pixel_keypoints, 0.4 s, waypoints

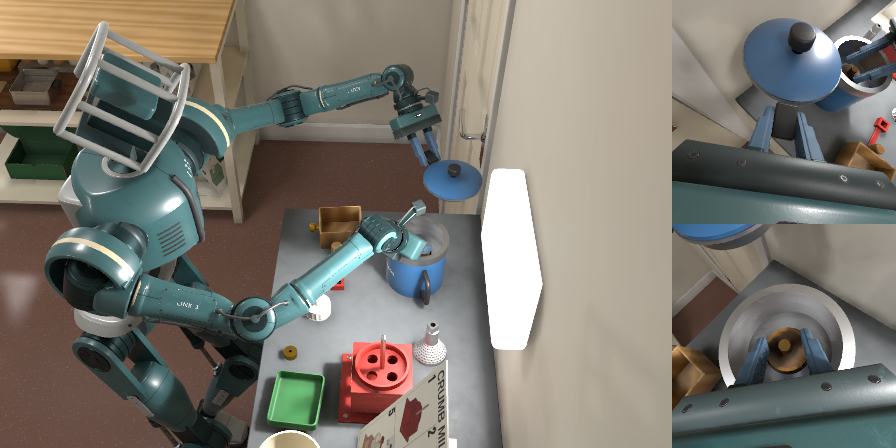R 183 43 1724, 48 11 87, 75 47 -48, 42. L 224 -154 1831, 37 93 6, -86 37 -35, 25. Base. Camera 1373, -2 -70 -71

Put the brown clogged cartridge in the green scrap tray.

R558520500576524495584531506 L574332500588404502596400497
